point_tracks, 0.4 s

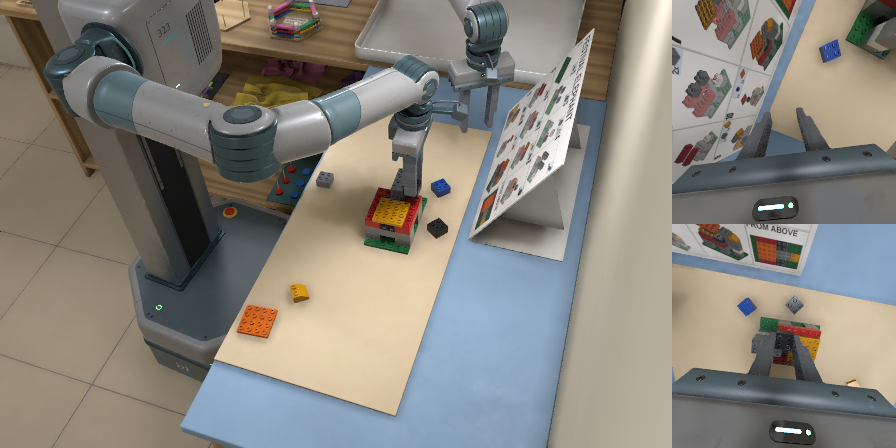R 156 -83 1407, 8 65 76, -33 73 -60, 30. L 313 -225 1547, 8 65 76, -98 20 -7, 46. Camera 1142, -8 -65 -76
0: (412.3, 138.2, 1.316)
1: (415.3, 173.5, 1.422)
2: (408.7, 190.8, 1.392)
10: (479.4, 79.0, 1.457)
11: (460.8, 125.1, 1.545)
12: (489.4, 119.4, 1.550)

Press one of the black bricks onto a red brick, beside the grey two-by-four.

0: (413.6, 145.5, 1.330)
1: (414.6, 185.1, 1.427)
2: (412.0, 192.0, 1.415)
10: (479.3, 79.0, 1.457)
11: (460.8, 125.1, 1.545)
12: (489.3, 119.4, 1.550)
